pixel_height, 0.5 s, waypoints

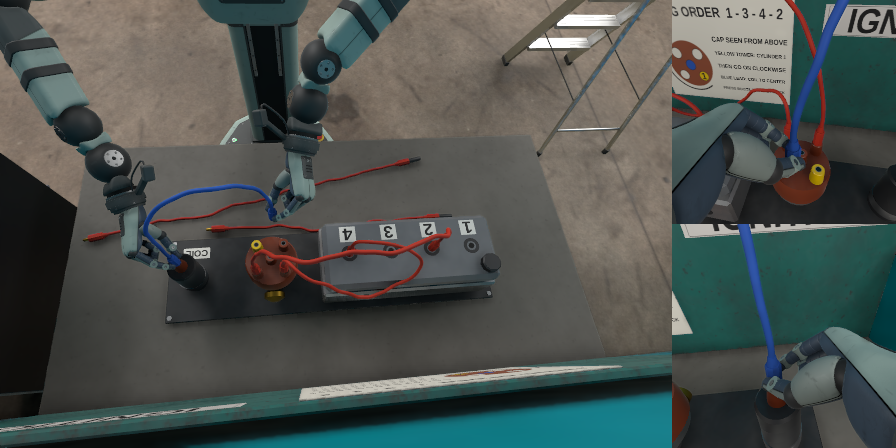R -257 679 195, 73 61 -29, -36 -2 -93, 1, tips 15 32 104, 15 53 106, 5 38 52, -9 36 47. L -69 617 272, -61 65 -44, -58 0 81, 2, tips 12 -30 105, 13 -52 106, 6 -38 52, -8 -36 47. Base. Camera 829, 7 92 37, 100 -7 0

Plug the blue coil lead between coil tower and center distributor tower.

R177259127504499502499t501532482i505465480m500500500r500500500 L272211211500500500498t502482493i503518493m500500500r500500500 B500500500
